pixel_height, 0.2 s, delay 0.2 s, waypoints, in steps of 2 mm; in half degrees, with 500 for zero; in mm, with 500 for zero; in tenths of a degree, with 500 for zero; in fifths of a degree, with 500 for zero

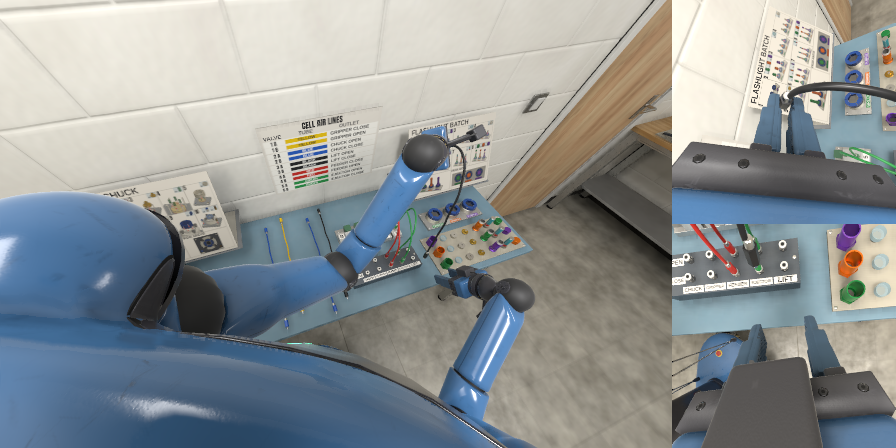R 359 700 281, -23 82 53, 92 0 39, 45. L 292 378 521, 55 44 71, 22 75 -63, 12. Base. Head 22 55. Camera 1733, 0 82 57, 100 0 0

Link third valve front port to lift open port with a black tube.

R445275517 L440171653477499495488 B500500500 E500500
